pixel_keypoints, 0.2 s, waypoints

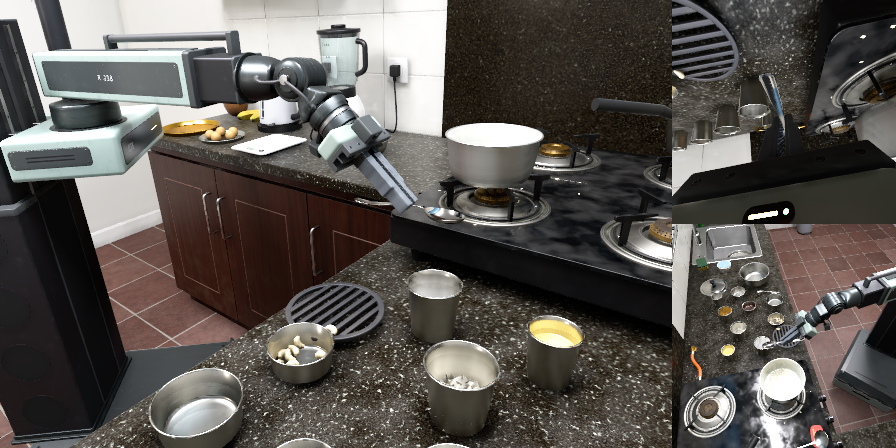R 104 -34 722, 63 76 -15, 60 -36 71, 6. Camera 429, -5 -91 -41

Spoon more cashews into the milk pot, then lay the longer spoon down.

R517402515564490517570484511
